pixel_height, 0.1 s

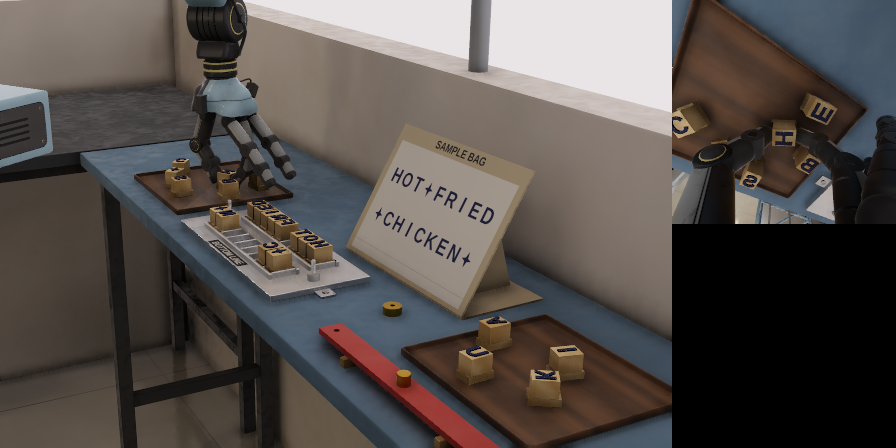R -198 499 1731, 3 100 -2, 83 -4 -55, 25, tips 0 -25 175, 30 119 162, 0 23 177, -30 120 161. Camera 535, 0 33 95, 100 0 0

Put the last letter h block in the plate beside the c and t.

R226170039500500500485t500513496i500492506m500483494r500492506
